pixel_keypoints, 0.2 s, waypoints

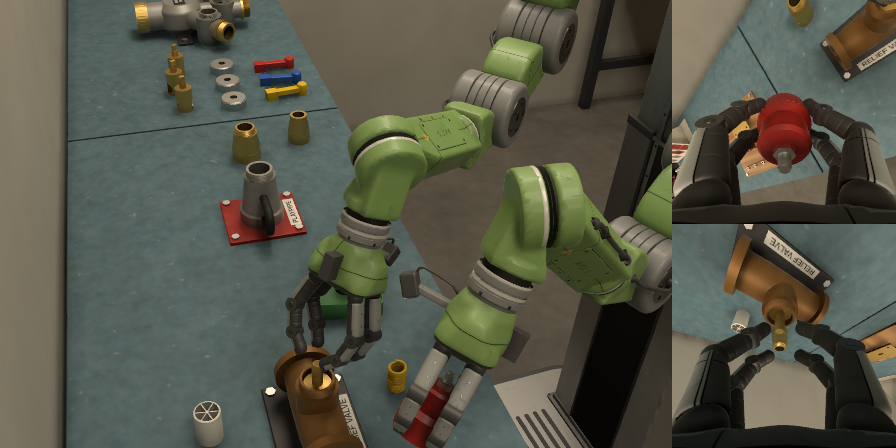R -16 153 952, -29 91 29, 76 40 -52, 26, tips 19 -22 146, 18 21 147, -18 20 146, -18 -20 146. L 92 203 802, -42 87 25, 31 -13 94, 39, tips 19 27 146, 18 -27 146, -18 -27 146, -18 27 146. Base. Camera 869, 1 -80 -61

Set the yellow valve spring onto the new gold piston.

R573534586523645568558674566t500496500i500506500m500507500r500493500 L641645499592778492584801509t498475490i509536484m510535485r509463483 B500500500
